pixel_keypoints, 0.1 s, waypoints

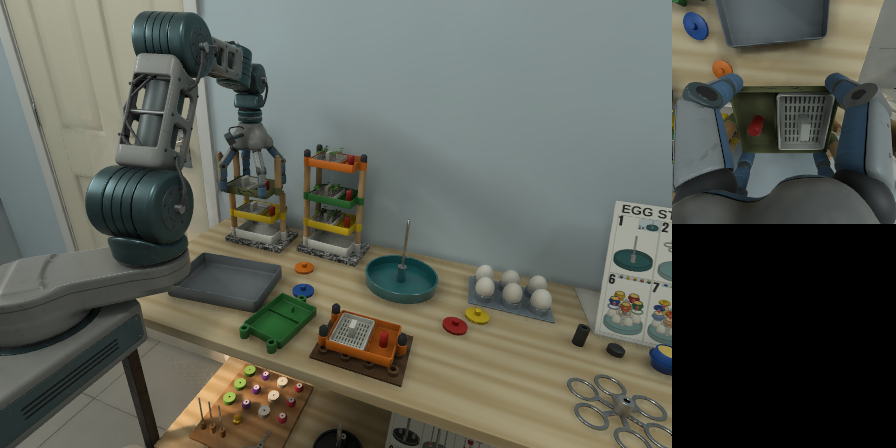R -224 -115 973, -4 90 43, -45 -40 80, 141, tips 0 -80 158, 80 0 158, 0 80 159, -80 0 158. Base. Camera 529, 4 -91 -42

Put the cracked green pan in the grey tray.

R414380481423462485410435478t500516502i477500502m500477502r526500502 B500500500
